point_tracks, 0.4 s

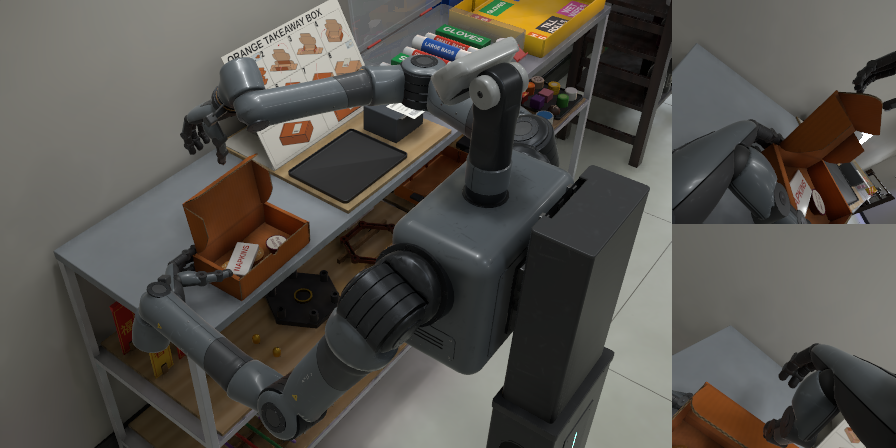R -263 -148 1660, 2 76 65, -80 -37 47, 56, tips 17 10 123, 27 83 124, 6 83 125, -16 83 121. L -260 81 1685, 78 -34 53, 63 35 -70, 96, tips 17 11 122, 29 -105 124, 6 -106 125, -18 -106 121. Base. Camera 2002, -2 -76 -65
0: (199.3, 100.5, 1.583)
1: (220.5, 157.1, 1.642)
2: (193.7, 144.8, 1.678)
3: (0.017, 0.010, 0.123)
4: (0.027, 0.083, 0.124)
5: (0.006, 0.083, 0.125)
6: (-0.016, 0.083, 0.121)
10: (158.9, 283.3, 1.622)
11: (225.2, 272.7, 1.645)
12: (196.3, 251.2, 1.726)
13: (0.017, 0.011, 0.122)
14: (0.029, -0.105, 0.124)
15: (0.006, -0.106, 0.125)
16: (-0.018, -0.106, 0.121)
base: (0.000, 0.000, 0.000)

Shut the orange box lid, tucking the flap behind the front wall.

0: (198.4, 101.3, 1.585)
1: (219.6, 157.7, 1.644)
2: (192.9, 145.4, 1.680)
4: (0.027, 0.082, 0.124)
6: (-0.015, 0.083, 0.121)
10: (159.0, 284.9, 1.624)
11: (223.8, 273.7, 1.652)
12: (197.4, 253.7, 1.724)
13: (0.008, 0.006, 0.121)
16: (-0.018, -0.102, 0.121)
base: (0.000, 0.000, -0.001)
